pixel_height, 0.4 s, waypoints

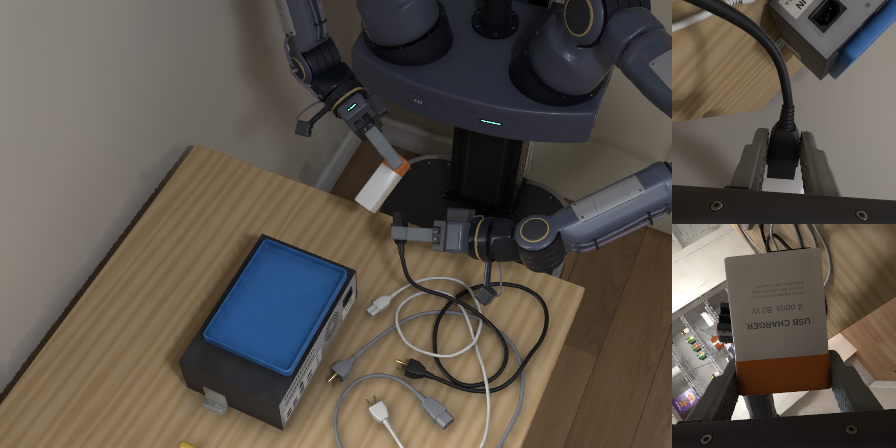R 58 1225 1020, 59 37 -72, 14 83 54, 68. L 66 1273 915, -89 31 33, -44 -75 -49, 26. Camera 1391, -3 81 59, 100 3 0

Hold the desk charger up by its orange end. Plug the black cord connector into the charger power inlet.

R416149189474486485490 L400231130491521525474
